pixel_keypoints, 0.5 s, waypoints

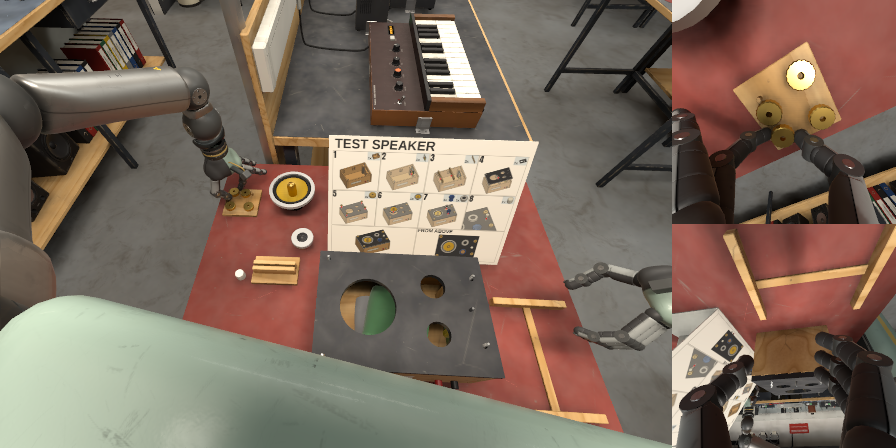R 431 147 511, -57 38 73, -12 84 -52, 70, tips 0 -45 145, 23 44 147, 0 43 147, -23 43 147. L -287 -93 822, -1 54 84, -60 67 -43, 23, tips 0 20 146, 23 -99 132, 0 -21 147, -23 -102 129. Base. Camera 1475, 0 -53 -85

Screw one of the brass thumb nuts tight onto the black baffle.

R842603500736585503753666497t500500500i500500500m500500500r500501500 L384404503395454508401446498t500479490i500509507m500532484r500511509
